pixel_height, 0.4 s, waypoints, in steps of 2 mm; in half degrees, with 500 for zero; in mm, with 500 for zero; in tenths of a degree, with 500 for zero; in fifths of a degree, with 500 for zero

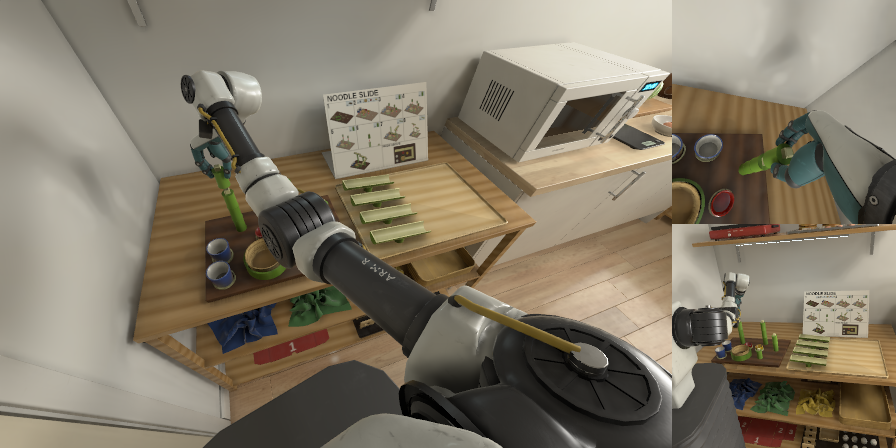R -292 411 530, 0 100 -3, -97 1 24, 25, tips 15 24 125, 24 64 125, 6 65 125, -10 43 56, -22 41 51. Base. Head -29 47. Camera 1450, 1 75 66, 100 -2 0

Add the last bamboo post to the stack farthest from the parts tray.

R220177510500500500485t501512498i499494498m500496499r500500500l501499501 B500500500
